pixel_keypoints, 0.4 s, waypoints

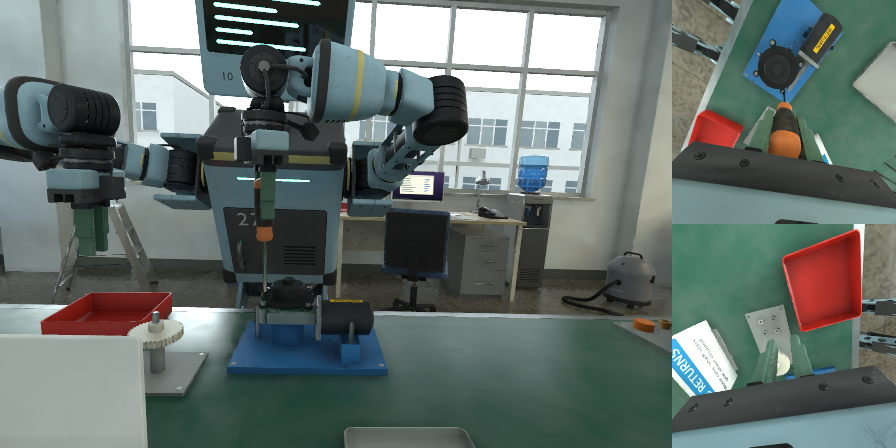R -389 35 546, -4 99 14, -3 -14 99, 19. L -115 -22 550, -3 99 15, 41 14 -90, 29. Base. Camera 318, 4 -99 -15

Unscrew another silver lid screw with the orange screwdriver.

R254420500 L427366498423480524431479475 B500500500
